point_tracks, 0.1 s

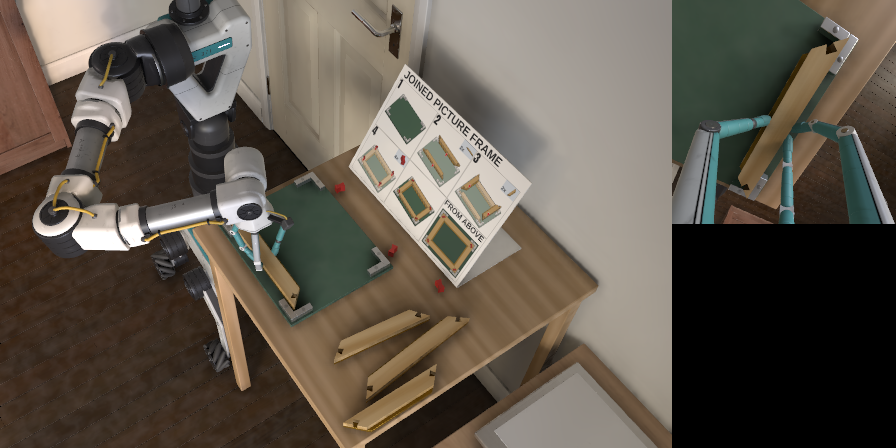R -163 76 1728, 4 61 79, -83 46 -31, 26, tips 0 -29 199, 9 12 196, -9 12 196. Base. Camera 2322, 1 -59 -81
0: (254.8, 224.5, 1.632)
1: (270.3, 252.3, 1.735)
2: (252.3, 262.3, 1.720)
3: (0.000, -0.029, 0.199)
4: (0.009, 0.012, 0.196)
5: (-0.009, 0.012, 0.196)
base: (0.000, 0.000, 0.000)

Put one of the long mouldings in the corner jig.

0: (255.0, 228.5, 1.634)
1: (266.8, 256.4, 1.736)
2: (254.6, 263.2, 1.726)
3: (0.000, -0.011, 0.194)
4: (0.003, 0.002, 0.193)
5: (-0.003, 0.002, 0.192)
